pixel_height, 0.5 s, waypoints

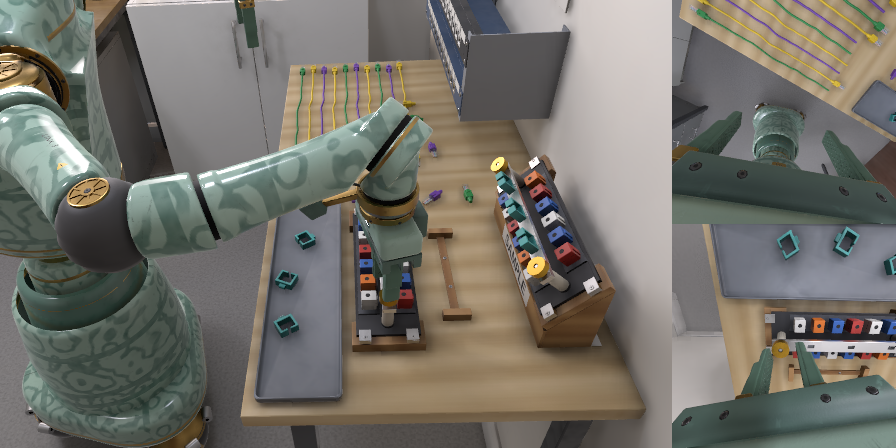R 43 521 472, 1 100 0, -24 0 97, 32. L -183 398 1004, 0 100 0, 27 0 -96, 110. Camera 625, -3 67 75, 100 4 0

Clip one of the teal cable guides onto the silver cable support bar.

R329228105512479469505 L246027228500500500500
